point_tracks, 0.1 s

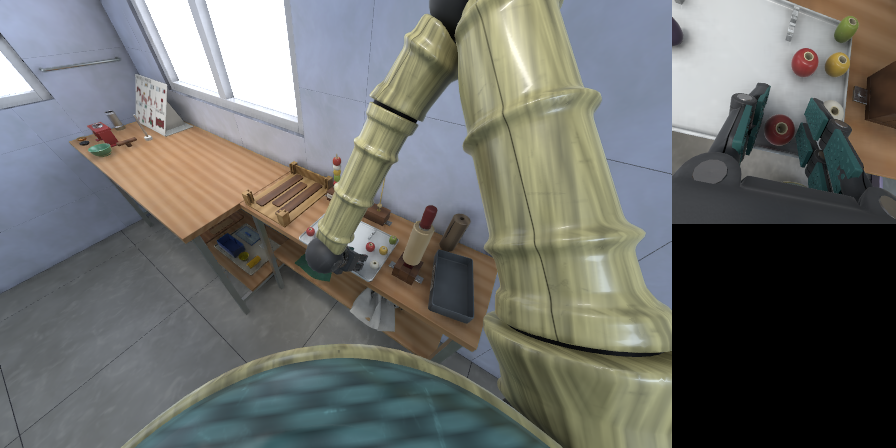R 62 111 733, 39 17 91, 81 42 -42, 41. Head -6 46. Camera 642, 0 -70 -72
0: (340.6, 255.6, 0.624)
1: (346.3, 252.5, 0.746)
2: (362.0, 261.5, 0.720)
head: (-0.100, 0.800)

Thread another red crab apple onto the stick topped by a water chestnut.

0: (340.3, 255.3, 0.624)
1: (347.8, 253.3, 0.742)
2: (359.9, 260.2, 0.723)
